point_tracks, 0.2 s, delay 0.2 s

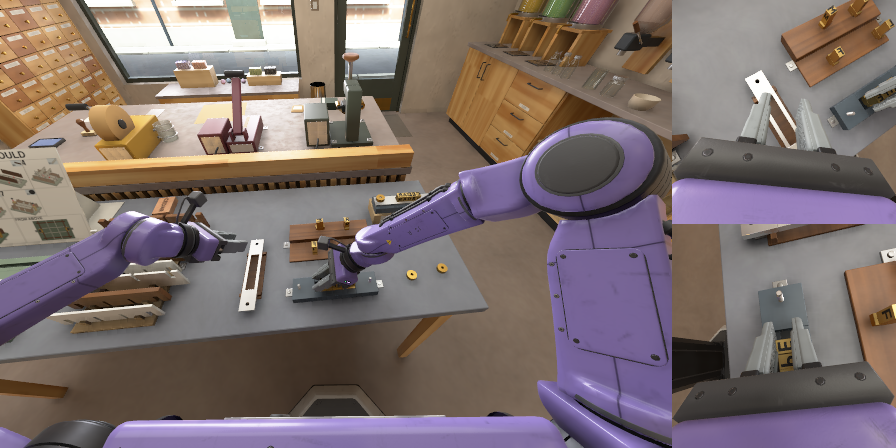R -48 158 613, -65 54 53, -10 -75 65, 21. L -256 47 572, 36 10 93, 83 42 -37, 33. Base. Camera 1458, 0 -66 -75
0: (347.5, 260.8, 0.549)
1: (318.0, 287.9, 0.599)
2: (317.2, 274.0, 0.626)
10: (189.4, 239.5, 0.461)
11: (241.7, 246.0, 0.562)
12: (227.9, 236.6, 0.582)
base: (0.000, 0.000, 0.000)

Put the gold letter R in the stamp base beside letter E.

0: (347.9, 258.0, 0.545)
1: (318.3, 287.7, 0.591)
2: (317.3, 269.8, 0.626)
10: (189.5, 239.4, 0.461)
11: (241.7, 246.0, 0.562)
12: (227.9, 236.5, 0.582)
